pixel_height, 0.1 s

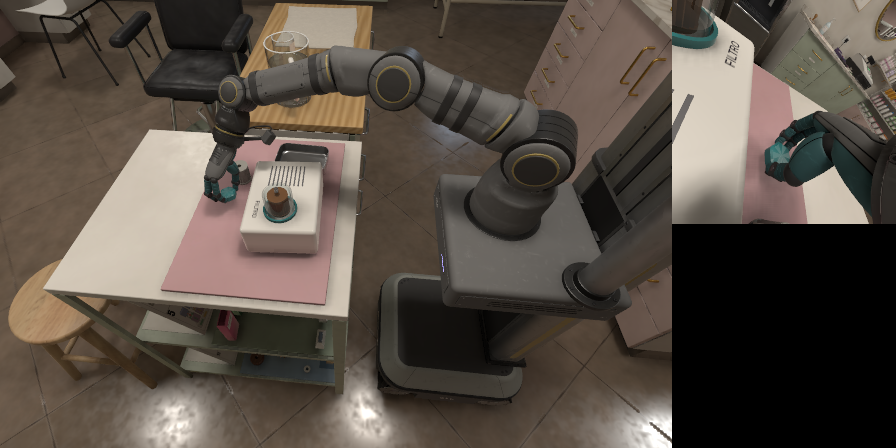R -249 570 513, 1 100 0, -62 0 -79, 25, tips 13 21 104, 20 58 105, 5 60 105. Base. Camera 619, -1 80 60, 100 1 0

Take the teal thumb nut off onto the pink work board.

R228192049500500500485t503535484i498482494m500482492 B500500500
